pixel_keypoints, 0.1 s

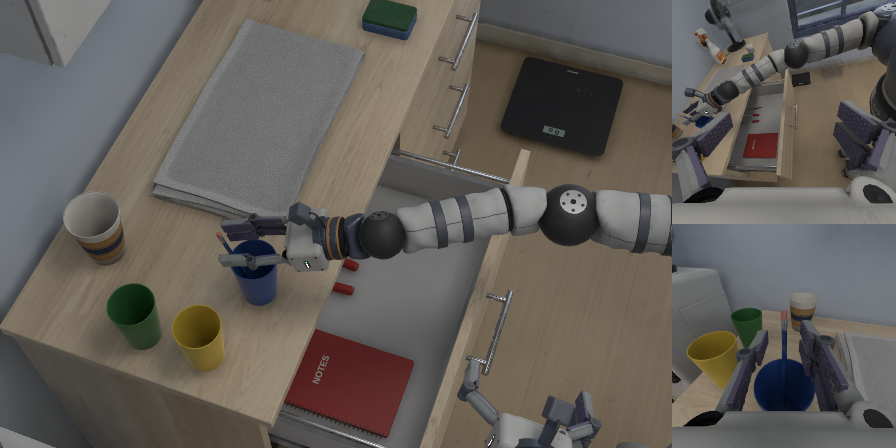R -154 32 1443, -96 7 27, 9 -84 54, 40. L 222 190 1119, 15 -47 87, 93 36 3, 120. Camera 1570, -3 -54 -84

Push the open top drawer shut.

R488520494409554494415503494
